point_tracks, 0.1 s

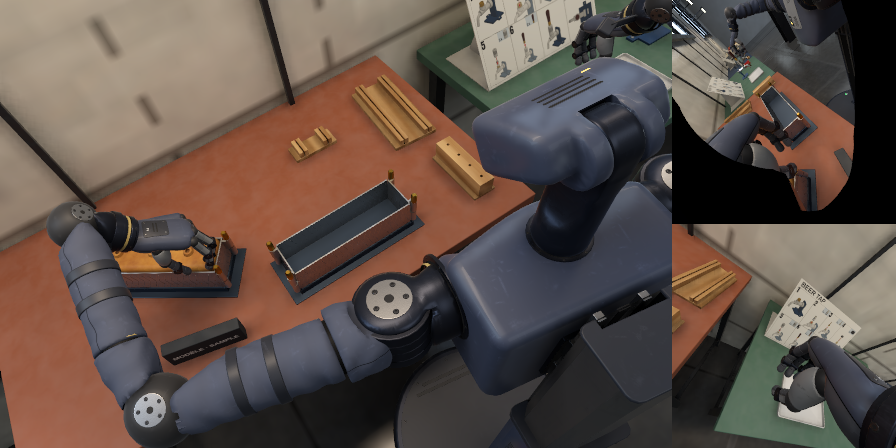R 527 -336 1026, 13 55 82, -37 -74 56, 21, tips 15 29 124, 21 65 125, 4 65 125, -13 65 122, -27 67 109. L -256 75 897, 21 54 81, -91 42 -4, 25, tips 15 -27 125, 24 -67 125, 6 -67 125, -10 -40 66, -22 -39 60. Base. Camera 946, -13 -55 -83
0: (605.1, 10.7, 0.927)
1: (593.0, 68.2, 1.014)
2: (580.3, 57.2, 1.037)
3: (0.015, 0.029, 0.124)
4: (0.021, 0.065, 0.125)
5: (0.004, 0.065, 0.125)
6: (-0.013, 0.065, 0.122)
7: (-0.027, 0.067, 0.109)
10: (162.8, 229.3, 0.799)
11: (183.9, 269.2, 0.896)
12: (206.5, 258.9, 0.898)
13: (0.015, -0.027, 0.125)
14: (0.024, -0.067, 0.125)
15: (0.006, -0.067, 0.125)
16: (-0.010, -0.040, 0.066)
17: (-0.022, -0.039, 0.060)
base: (0.000, 0.000, 0.000)

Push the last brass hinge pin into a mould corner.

done
